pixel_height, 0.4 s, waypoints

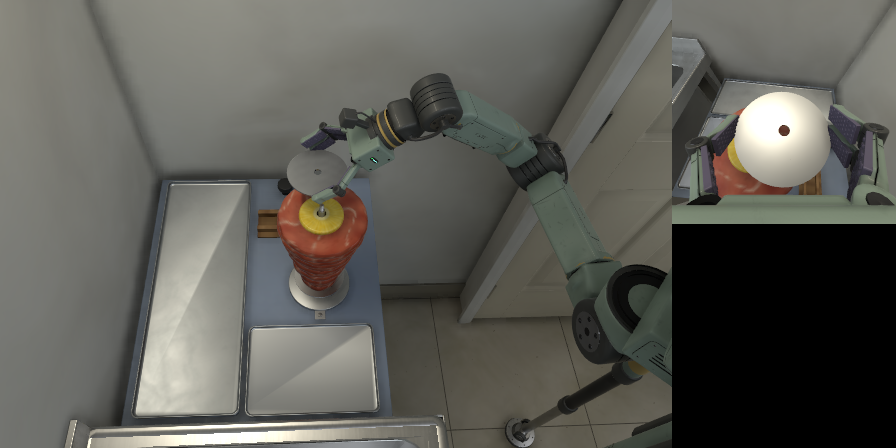R -7 736 588, -77 63 -7, -13 -4 99, 104. Base. Camera 1089, 4 84 54, 100 -4 0

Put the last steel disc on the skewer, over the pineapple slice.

R318200329505495499495 B500500500
